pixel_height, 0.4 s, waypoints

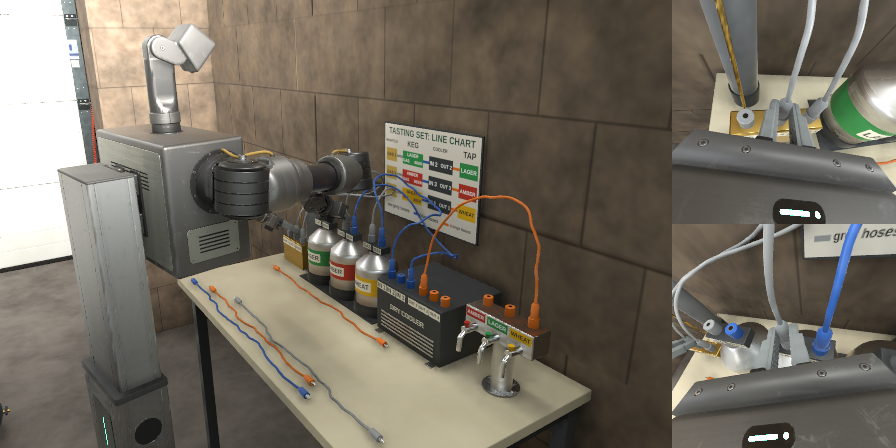R 17 523 1700, 49 53 69, 81 0 -58, 15. L -169 643 1958, 81 53 25, 30 -1 -96, 15. Base. Camera 785, -1 30 95, 100 2 0

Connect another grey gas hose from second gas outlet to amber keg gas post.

R344216264500500500512 L294227144500500500512 B500500500
